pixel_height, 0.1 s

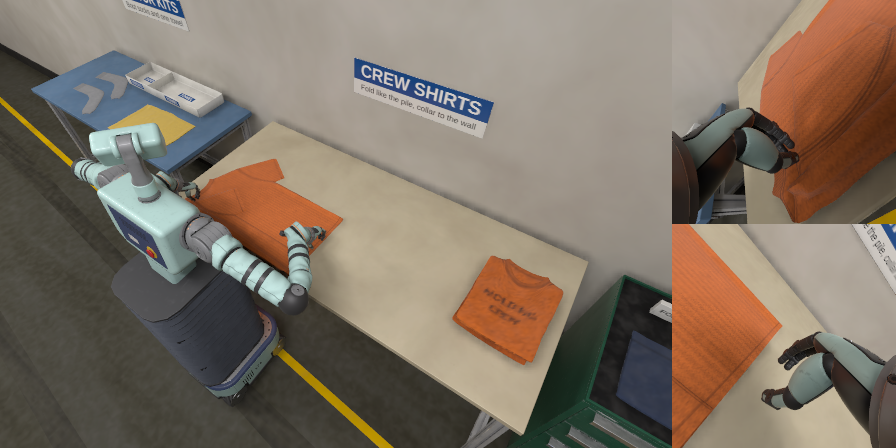R -118 1227 922, 3 100 4, 59 -6 81, 41, tips 13 12 104, 18 66 105, 4 66 105. L -697 1288 1237, 0 100 0, -59 1 -81, 5, tips 13 -31 104, 17 -49 105, 4 -48 105. Base. Camera 1317, -2 77 64, 100 3 0

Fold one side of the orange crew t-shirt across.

R317238090500500501501t500500500i500500500m500500500 L193199026499500500495t500494497i500504498m500502499 B500500500
